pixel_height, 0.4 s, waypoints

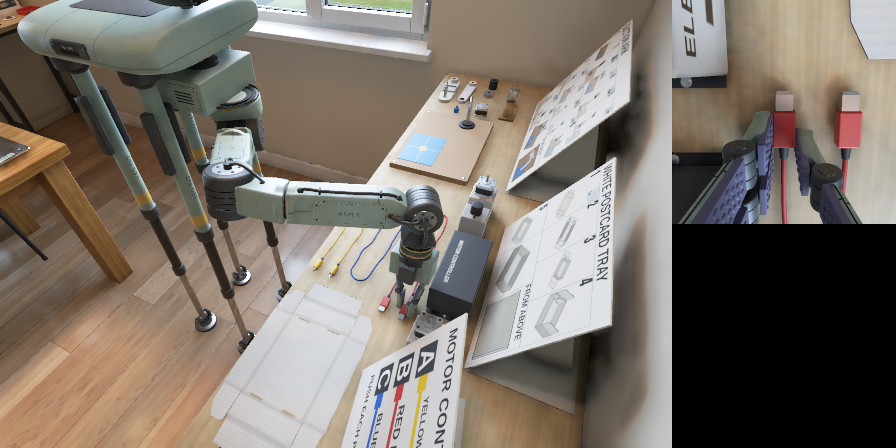R 115 730 502, -6 99 -12, -88 1 47, 15. Base. Camera 750, -4 69 72, 100 5 0

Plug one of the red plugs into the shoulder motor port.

R404282076500484500486 B500500500
